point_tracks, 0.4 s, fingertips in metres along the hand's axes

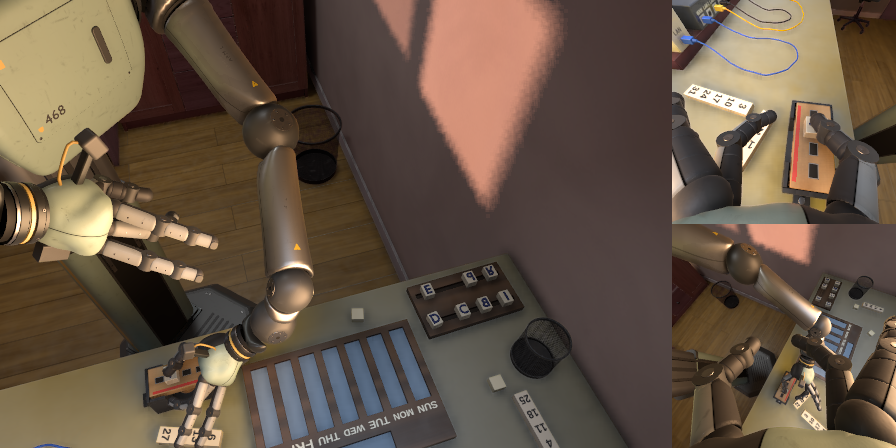R -221 -17 590, 51 -4 86, 74 54 -41, 36, tips 0 -38 145, 23 103 128, 0 16 147, -23 103 128. L -290 299 852, -79 58 20, -37 -71 59, 39, tips 0 40 144, 23 -103 128, 0 -16 147, -23 -103 128. Base. Camera 974, 0 -60 -80
0: (59.7, 211.5, 0.487)
1: (144.0, 197.7, 0.601)
2: (170.3, 221.6, 0.578)
3 thumb: (0.000, -0.038, 0.145)
4 index: (0.023, 0.103, 0.128)
5 middle: (0.000, 0.016, 0.147)
6 ring: (-0.023, 0.103, 0.128)
10: (223.0, 354.3, 0.828)
11: (170.7, 374.4, 0.870)
12: (176.3, 404.6, 0.835)
13 thumb: (0.000, 0.040, 0.144)
14 index: (0.023, -0.103, 0.128)
15 middle: (0.000, -0.016, 0.147)
16 ring: (-0.023, -0.103, 0.128)
base: (0.000, 0.000, 0.000)

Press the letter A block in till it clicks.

0: (60.5, 214.5, 0.486)
1: (144.9, 199.9, 0.600)
2: (171.2, 223.9, 0.578)
3 thumb: (0.000, -0.038, 0.146)
5 middle: (0.000, 0.017, 0.147)
10: (226.5, 357.5, 0.838)
11: (175.4, 379.0, 0.879)
12: (180.4, 405.6, 0.848)
13 thumb: (0.000, 0.034, 0.147)
